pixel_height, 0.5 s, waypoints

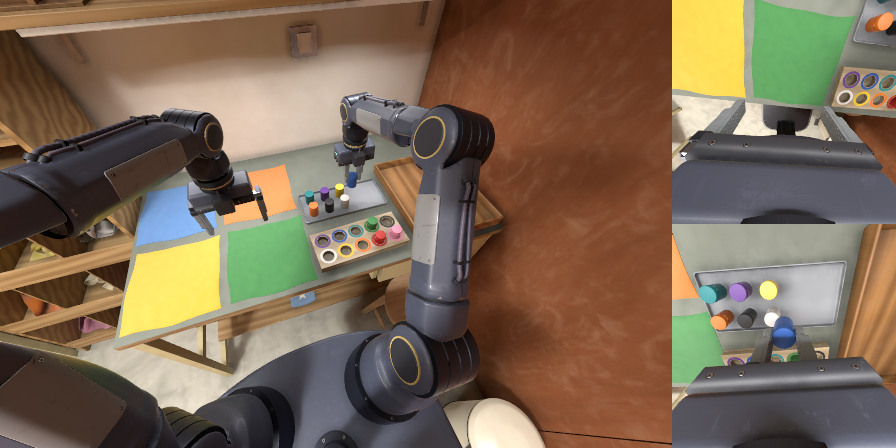R 53 542 599, 0 100 0, 94 0 33, 31. L -223 445 342, 0 100 0, 94 0 34, 110. Base. Camera 674, 0 80 60, 100 0 0

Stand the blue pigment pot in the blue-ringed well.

R340214119499500500496 L237221229 B500500500
